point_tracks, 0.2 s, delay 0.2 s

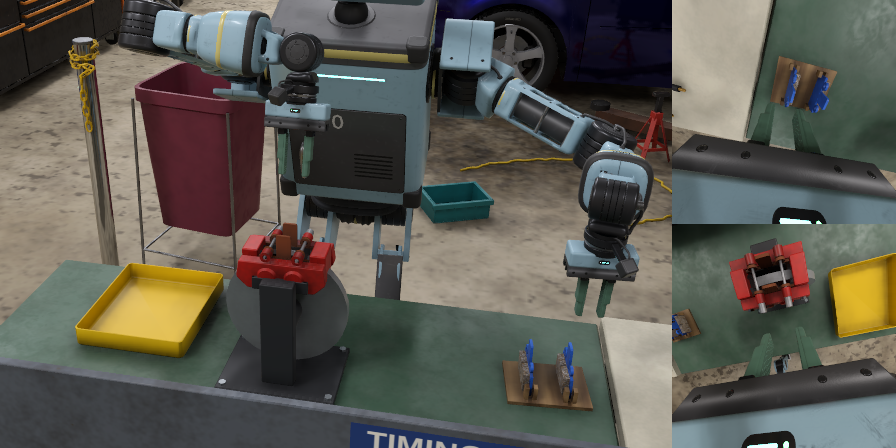R -76 -101 1440, -8 98 21, -98 -11 15, 32. L 442 147 1373, -3 88 47, -99 -7 7, 26. Base. Camera 932, 2 -89 -46
0: (297.7, 101.4, 1.415)
1: (307.2, 169.1, 1.436)
2: (279.3, 166.2, 1.444)
10: (602.1, 247.4, 1.316)
11: (575.5, 306.2, 1.374)
12: (602.6, 308.3, 1.371)
base: (0.000, 0.000, 0.000)

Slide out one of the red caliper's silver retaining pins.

0: (291.4, 130.5, 1.433)
1: (299.9, 197.5, 1.445)
2: (272.2, 194.5, 1.453)
10: (602.1, 247.5, 1.316)
11: (575.5, 306.2, 1.375)
12: (602.6, 308.4, 1.371)
